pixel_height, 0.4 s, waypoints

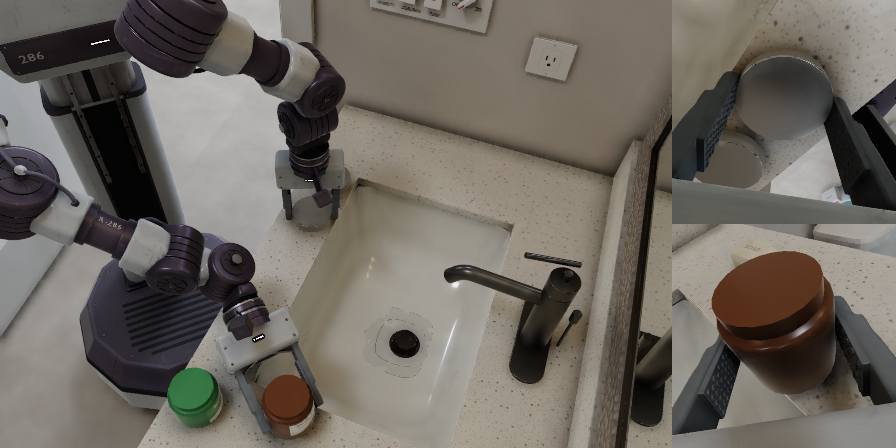R -57 826 314, 46 30 -84, -88 0 -48, 69. L -40 844 690, 0 100 0, -100 0 -2, 70. Camera 854, 0 79 62, 100 0 0

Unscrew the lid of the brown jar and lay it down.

R291414027500498500523 L311212008500504500516
